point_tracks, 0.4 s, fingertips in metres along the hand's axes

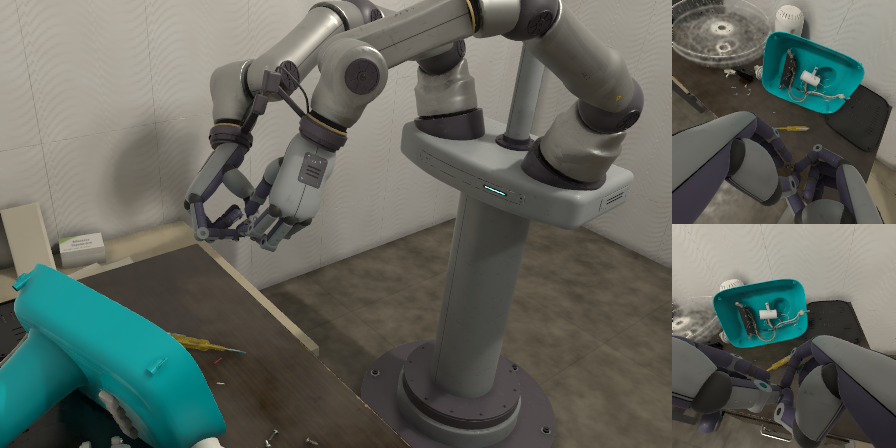R -137 29 924, 47 88 -1, -82 43 -39, 0, tips 17 42 113, 24 57 113, 5 33 88, -11 29 78. L -118 -6 899, -59 42 69, -1 -86 51, 21, tips 17 -33 137, 24 -70 138, 6 -70 138, -11 -31 88. Camera 1340, 5 -87 -49
0: (201.3, 169.7, 0.926)
1: (246.1, 240.2, 0.928)
2: (234.0, 246.3, 0.920)
3 thumb: (0.017, 0.042, 0.113)
4 index: (0.024, 0.057, 0.113)
5 middle: (0.005, 0.033, 0.088)
6 ring: (-0.011, 0.029, 0.078)
10: (297.9, 178.6, 0.816)
11: (252.0, 206.1, 0.910)
12: (250.2, 230.9, 0.889)
13 thumb: (0.017, -0.033, 0.137)
14 index: (0.024, -0.070, 0.138)
15 middle: (0.006, -0.070, 0.138)
16 ring: (-0.011, -0.031, 0.088)

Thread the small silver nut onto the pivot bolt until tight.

0: (202.2, 169.0, 0.928)
1: (247.7, 238.9, 0.930)
2: (235.7, 245.1, 0.923)
3 thumb: (0.017, 0.044, 0.111)
4 index: (0.024, 0.054, 0.112)
6 ring: (-0.011, 0.029, 0.077)
10: (309.3, 166.8, 0.800)
11: (261.7, 197.7, 0.893)
12: (260.2, 220.6, 0.873)
13 thumb: (0.017, -0.034, 0.136)
14 index: (0.024, -0.069, 0.138)
15 middle: (0.005, -0.069, 0.138)
16 ring: (-0.011, -0.030, 0.088)
